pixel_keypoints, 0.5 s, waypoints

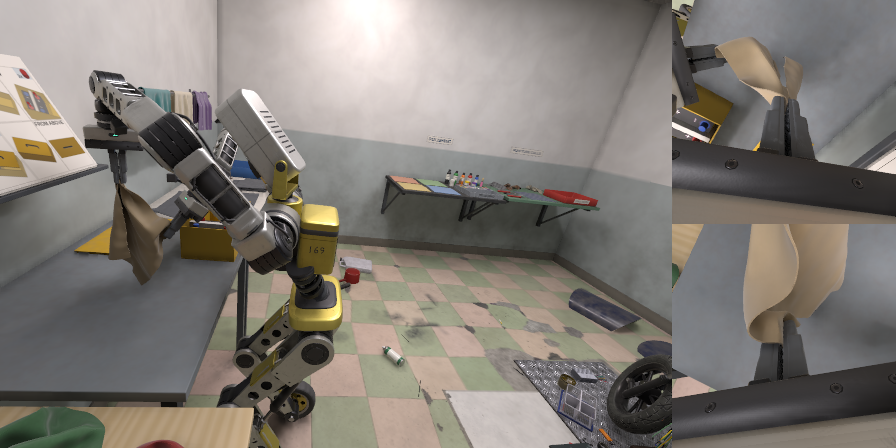R -469 25 860, -60 79 -12, -61 -35 71, 2. L -535 -114 761, -13 93 35, -89 5 -46, 2. Base. Camera 1400, 13 -93 -35

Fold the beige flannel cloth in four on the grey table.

R352435489333493506331491497 L260373459260450460275450464 B500500500
